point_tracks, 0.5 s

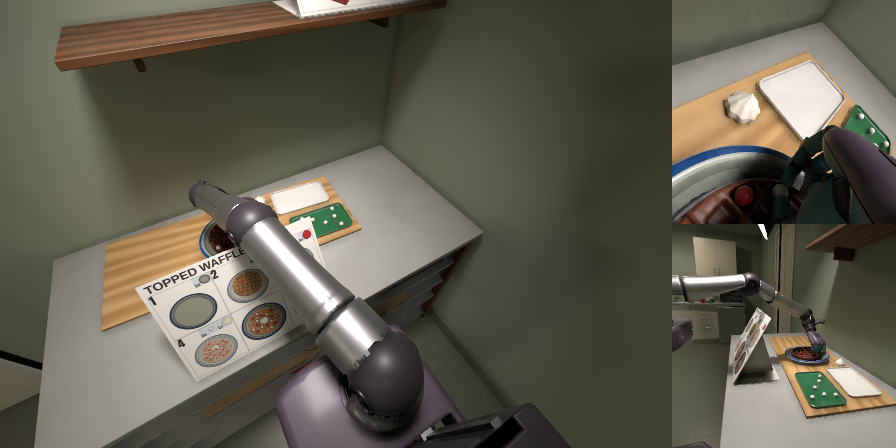R -314 -16 1018, 0 64 76, 75 -50 43, 3, tips 18 33 106, 19 58 108, 6 44 67, -9 41 60, -21 40 54. Base. Camera 808, 0 -65 -76
0: (242.0, 195.5, 0.926)
1: (247.6, 220.3, 1.013)
2: (253.0, 217.3, 1.023)
3: (0.018, 0.033, 0.106)
4: (0.019, 0.058, 0.108)
5: (0.006, 0.044, 0.067)
6: (-0.009, 0.041, 0.060)
7: (-0.021, 0.040, 0.054)
base: (0.000, 0.000, 0.000)

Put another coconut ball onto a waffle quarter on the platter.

0: (242.1, 195.5, 0.926)
1: (246.7, 220.8, 1.011)
2: (253.8, 216.8, 1.024)
3: (0.018, 0.029, 0.106)
4: (0.017, 0.064, 0.108)
5: (0.006, 0.044, 0.068)
6: (-0.009, 0.041, 0.061)
7: (-0.021, 0.040, 0.055)
